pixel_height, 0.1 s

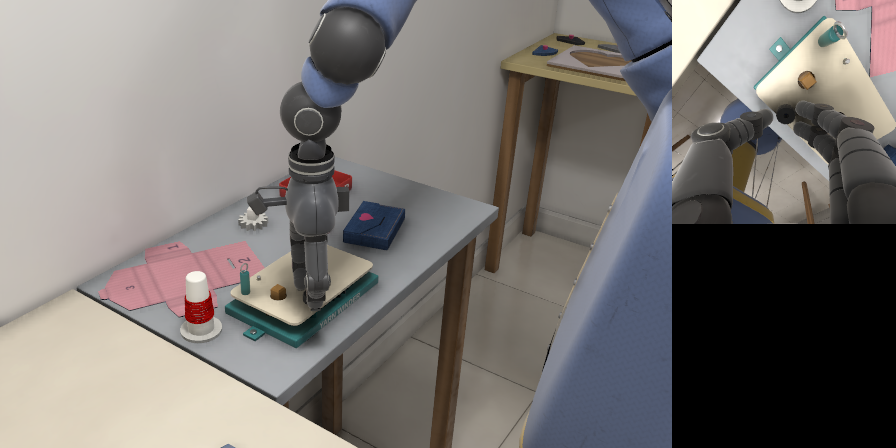R -28 583 858, 0 100 0, -14 0 99, 28, tips 0 -26 176, 15 25 178, -15 24 178. Camera 653, 0 49 87, 100 -1 0

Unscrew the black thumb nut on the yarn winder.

R311285070501551500501t500500500i500500500m500500500
